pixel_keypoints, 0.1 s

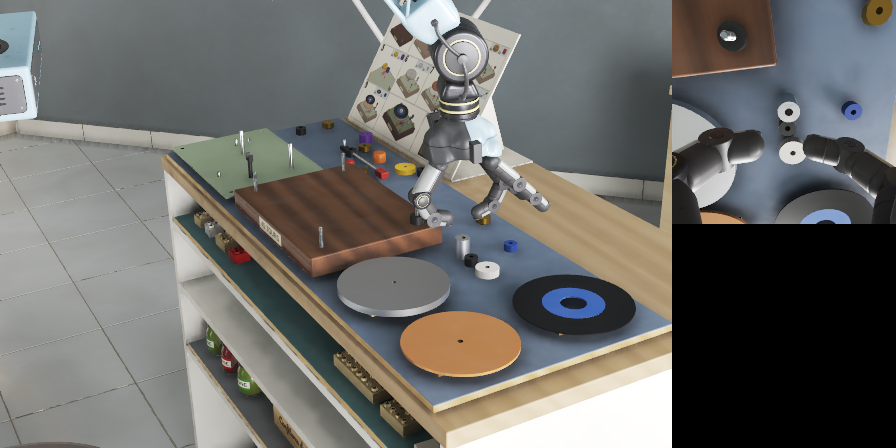R 199 -7 1671, 8 89 44, 95 -20 24, 31, tips 0 -29 158, 30 121 161, 0 26 160, -30 125 157. Base. Camera 795, -4 -90 -42

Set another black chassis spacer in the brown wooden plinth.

R632415500616523500651516497t500500500i500504496m500500500r500500500 B500500500
